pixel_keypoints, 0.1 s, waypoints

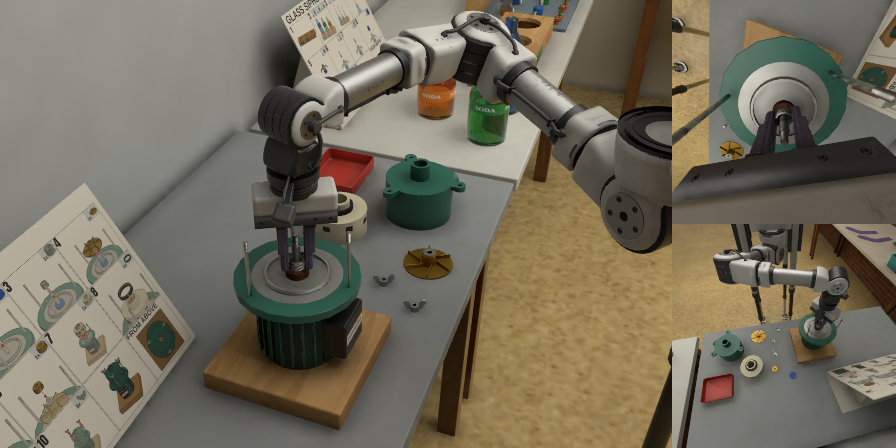R -56 50 1067, 0 82 57, -99 8 -11, 22. Base. Camera 845, -1 -82 -57

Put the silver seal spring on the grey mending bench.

R456425489467534488452536490 B500500500
